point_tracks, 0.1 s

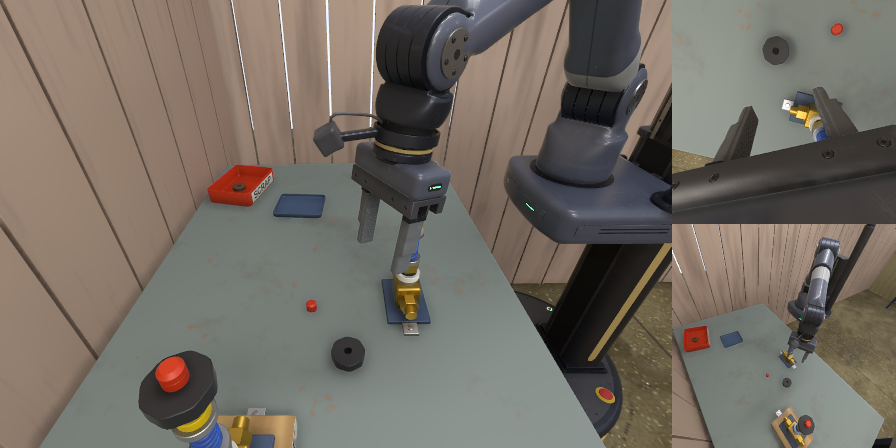R 58 30 424, -10 87 49, -50 -47 73, 62. Base. Camera 444, -3 -83 -56
0: (400.1, 154.9, 0.366)
1: (402.2, 264.5, 0.394)
2: (363.0, 230.8, 0.454)
base: (0.000, 0.000, 0.000)

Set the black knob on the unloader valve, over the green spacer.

0: (374.9, 202.9, 0.378)
1: (385.9, 303.0, 0.412)
2: (347.3, 266.8, 0.469)
